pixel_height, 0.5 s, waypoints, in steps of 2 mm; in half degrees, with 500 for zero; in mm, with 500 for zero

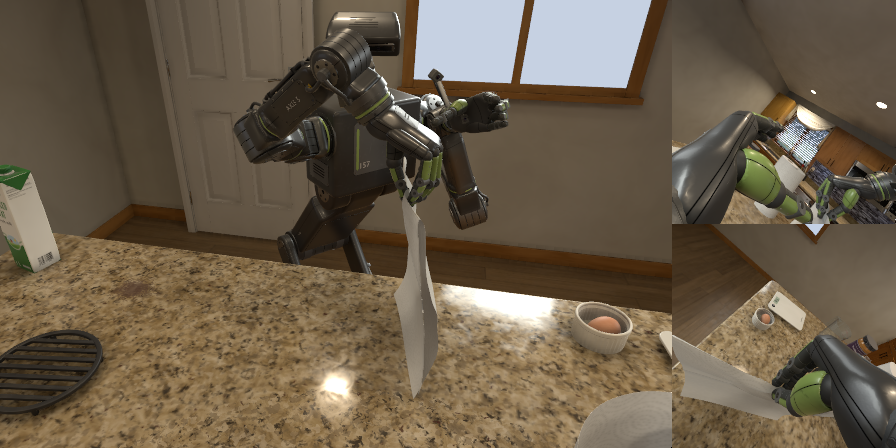R 112 308 652, 1 100 1, 98 -1 -19, 0, tips 14 38 125, 21 51 126, 4 50 125, -12 47 122, -28 49 109. L 241 248 871, -46 -9 -88, -82 42 39, 96, tips 15 12 123, 21 -106 124, 4 -106 125, -13 -107 122, -28 -104 102. Camera 1551, 0 49 87, 100 1 0

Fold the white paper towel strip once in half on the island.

R316242572497494501500t501508498i499494498m500499500r500500500l500500500 L463112651500500500500
